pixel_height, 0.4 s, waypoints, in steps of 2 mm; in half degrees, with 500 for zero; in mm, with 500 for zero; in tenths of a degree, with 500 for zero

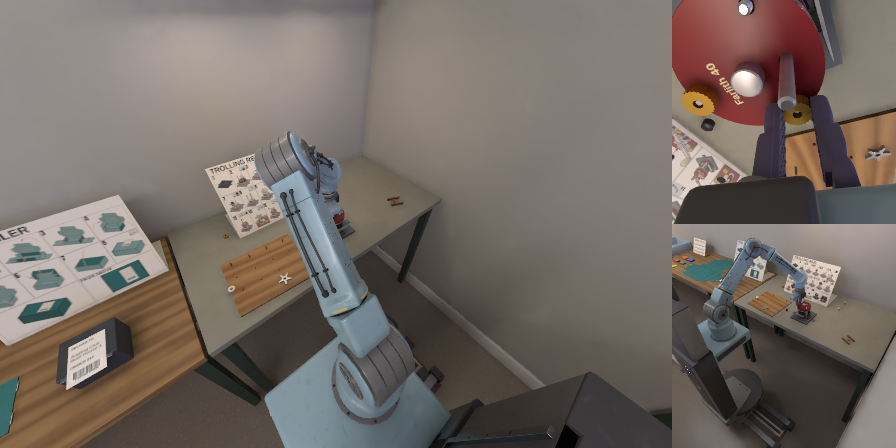R -32 595 661, 0 100 0, 44 0 -90, 19. Base. Camera 1512, 0 70 72, 100 0 0

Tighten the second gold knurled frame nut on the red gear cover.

R329214458500606500491 B500500500
